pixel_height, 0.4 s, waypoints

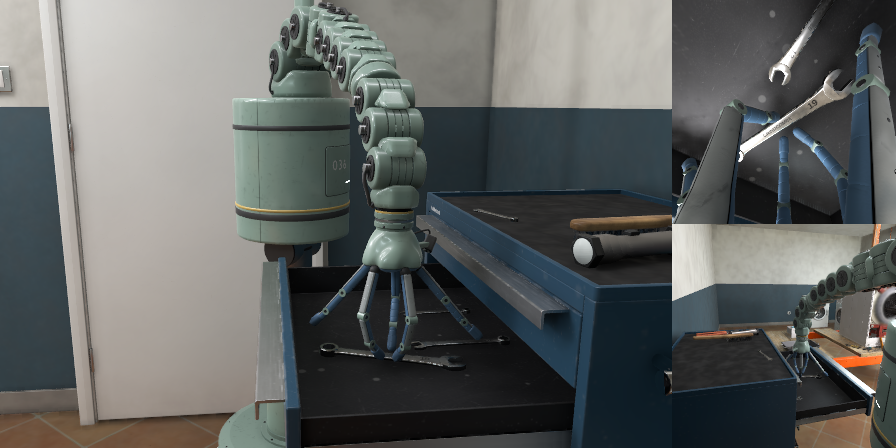R 86 381 853, -1 100 -5, -21 -5 -98, 29, tips 0 -21 191, 135 -44 168, 12 17 191, -12 17 191, -135 -44 168. Camera 400, 0 20 98, 100 0 0

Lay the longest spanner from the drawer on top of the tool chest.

R389352013500500500499t500501500i504499496m500499500r500501500l496499496
